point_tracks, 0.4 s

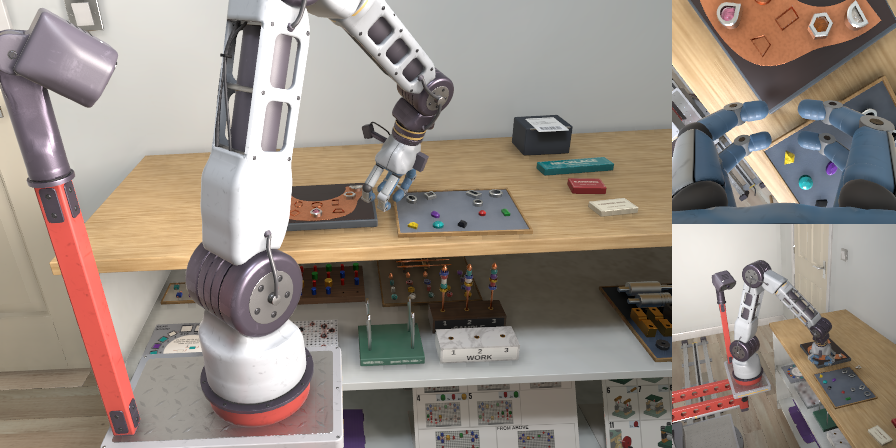R 94 -47 1120, -25 76 60, 54 -40 74, 27, tips 18 -22 131, 18 21 131, -18 22 131, -18 -22 131. Base. Camera 518, -5 -89 -45
0: (400.3, 149.8, 1.048)
1: (375.9, 204.3, 1.103)
2: (387.1, 195.6, 1.137)
3: (0.018, -0.022, 0.131)
4: (0.018, 0.021, 0.131)
5: (-0.018, 0.022, 0.131)
6: (-0.018, -0.022, 0.131)
base: (0.000, 0.000, 0.000)

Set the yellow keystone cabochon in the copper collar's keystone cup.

0: (424.6, 167.0, 1.039)
1: (399.2, 220.1, 1.098)
2: (412.2, 211.6, 1.130)
4: (0.018, 0.022, 0.130)
5: (-0.018, 0.023, 0.131)
